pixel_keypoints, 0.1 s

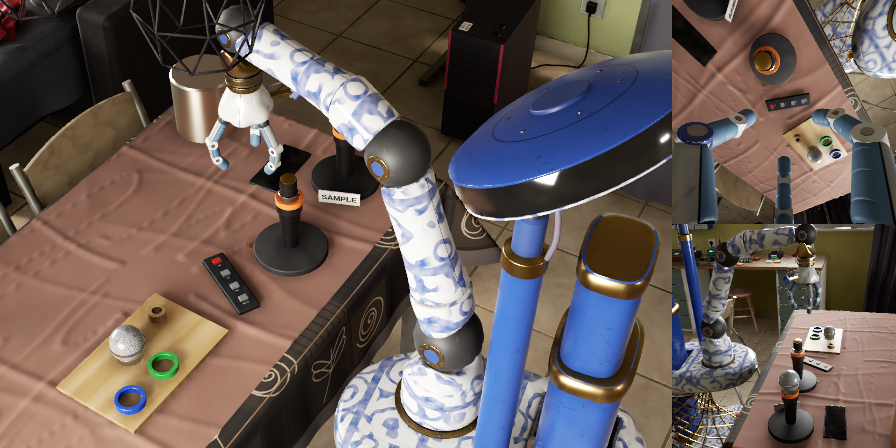R -148 -117 1702, 0 73 69, -16 68 -72, 73, tips 0 -44 146, 38 22 146, -39 22 146. Base. Camera 2109, 0 -73 -68

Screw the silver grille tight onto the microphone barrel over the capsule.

R383331481395389483382445480t500500500i500501500m500500500 B500500500
